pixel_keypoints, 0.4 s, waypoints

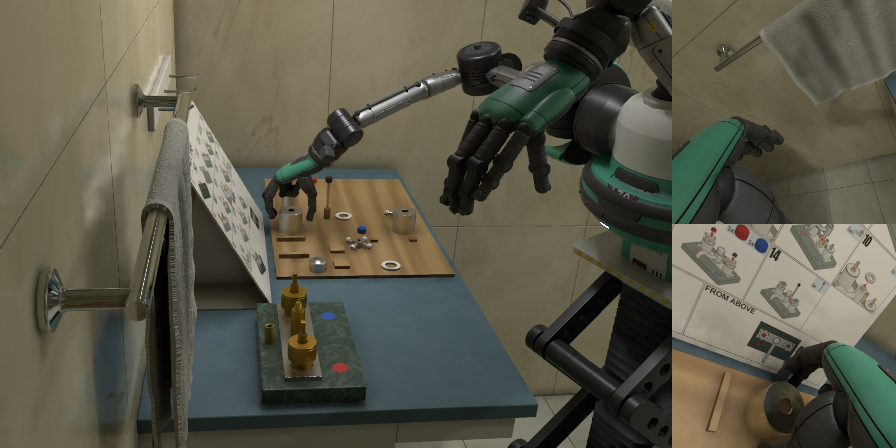R -96 -22 1616, -4 91 40, -99 -10 12, 64, tips 15 7 124, 24 86 125, 6 86 125, -10 41 66, -22 39 60. L 168 -36 783, -5 92 39, 89 -14 43, 96, tips 15 12 123, 21 -106 124, 4 -106 125, -13 -107 122, -28 -104 102. Base. Camera 669, 5 -92 -39

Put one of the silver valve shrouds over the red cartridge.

R456404500469485501441481499t500514500i500487500m500487500l500500500 L676275500 B500500500
